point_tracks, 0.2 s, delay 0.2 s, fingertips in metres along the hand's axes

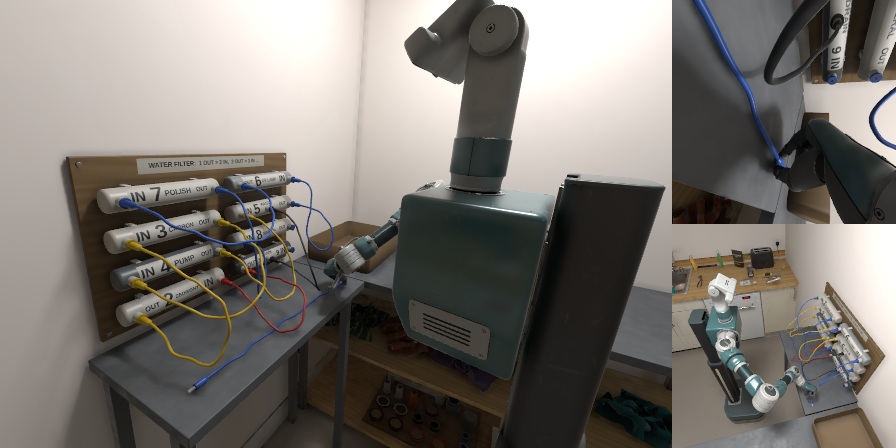R 20 207 1101, 36 57 74, -80 -21 56, 1, tips 14 36 125, 16 59 126, 7 45 63, -10 42 57, -22 41 51. Base. Camera 505, 5 -96 -27
0: (328.0, 264.6, 1.012)
1: (343.0, 281.1, 1.095)
2: (338.2, 279.3, 1.106)
3 thumb: (0.014, 0.036, 0.125)
4 index: (0.016, 0.059, 0.126)
5 middle: (0.007, 0.045, 0.063)
6 ring: (-0.010, 0.042, 0.057)
7 little: (-0.022, 0.041, 0.051)
base: (0.000, 0.000, 0.000)

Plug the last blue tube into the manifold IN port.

0: (328.2, 263.7, 1.012)
1: (343.0, 280.3, 1.095)
2: (338.5, 278.6, 1.106)
3 thumb: (0.015, 0.040, 0.123)
4 index: (0.017, 0.053, 0.124)
5 middle: (0.006, 0.045, 0.066)
6 ring: (-0.010, 0.042, 0.058)
7 little: (-0.021, 0.041, 0.053)
